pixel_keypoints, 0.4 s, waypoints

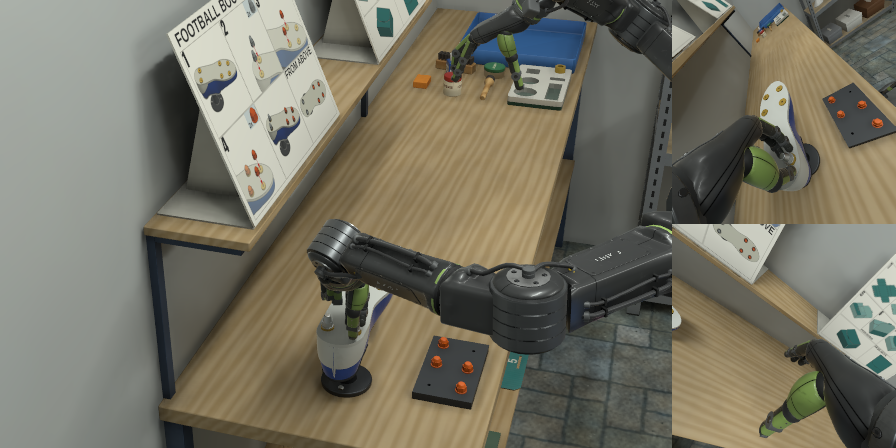R 274 -262 1898, 0 87 49, -92 -19 34, 96, tips 15 -12 123, 21 106 124, 4 106 125, -13 107 122, -28 104 102. L 28 154 1612, 1 87 48, -11 48 -87, 18, tips 15 -30 124, 24 -63 126, 6 -61 125, -10 -43 56, -22 -42 51. Base. Camera 1074, 0 -87 -49

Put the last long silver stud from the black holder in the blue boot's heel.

R654187500 L519547500525657501510636500t500501500i500499500m500500500r500500500l500501501 B500500500
